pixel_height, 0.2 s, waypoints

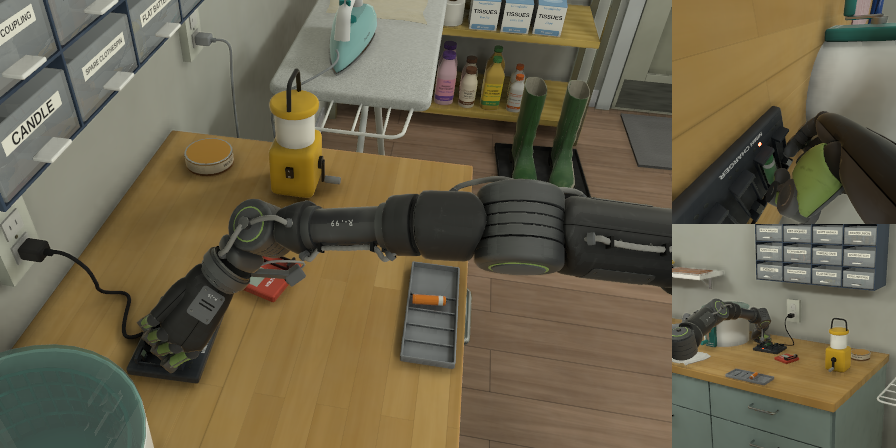R -218 669 540, -65 69 32, -25 21 -95, 9, tips 18 32 97, 21 66 97, 7 50 70, -12 46 63, -26 44 58. Camera 704, 1 65 76, 100 -1 0

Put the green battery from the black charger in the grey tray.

R169335035482498503499t500501500i500500500m500500500r500500499l500500499
